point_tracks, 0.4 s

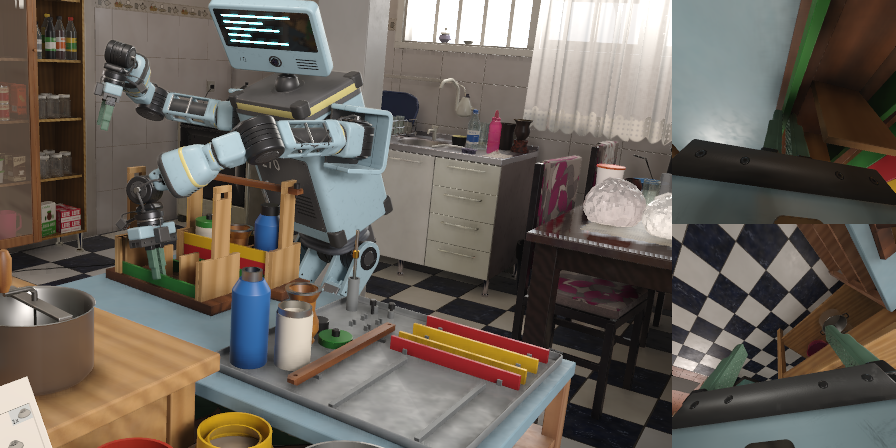R -686 -295 2132, -29 95 13, 38 24 -89, 110. L -433 122 1773, 15 99 7, 58 -14 80, 7. Base. Camera 1397, 7 -97 -23
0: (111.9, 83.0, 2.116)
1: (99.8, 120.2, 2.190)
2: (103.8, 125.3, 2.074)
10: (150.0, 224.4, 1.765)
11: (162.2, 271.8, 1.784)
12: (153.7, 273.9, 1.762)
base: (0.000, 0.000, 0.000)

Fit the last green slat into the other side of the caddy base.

0: (111.8, 83.0, 2.116)
1: (99.7, 120.3, 2.190)
2: (103.7, 125.4, 2.074)
10: (150.1, 225.2, 1.766)
11: (164.2, 272.1, 1.789)
12: (151.8, 275.2, 1.758)
